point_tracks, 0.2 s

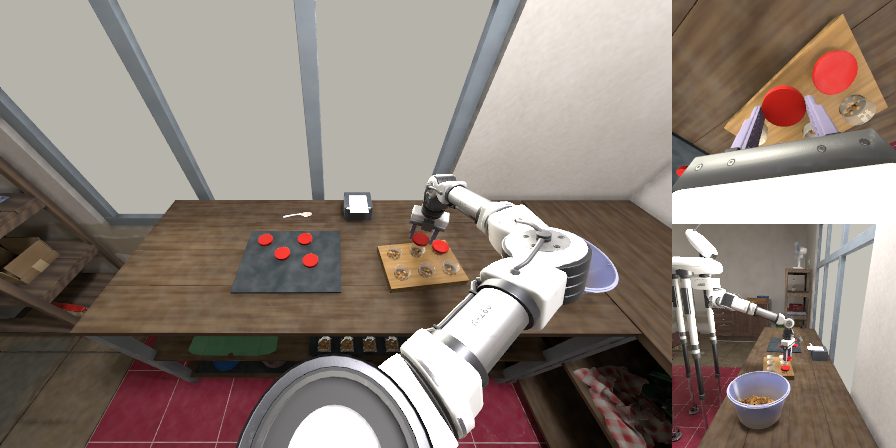R 306 49 804, 0 71 71, 92 27 -27, 57. Base. Head -1 45. Camera 1456, 0 -70 -71
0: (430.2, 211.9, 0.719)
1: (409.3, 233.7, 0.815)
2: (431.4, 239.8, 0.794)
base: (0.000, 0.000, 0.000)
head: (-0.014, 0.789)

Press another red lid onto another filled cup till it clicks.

0: (429.5, 215.8, 0.711)
1: (409.9, 237.8, 0.805)
2: (429.3, 243.3, 0.787)
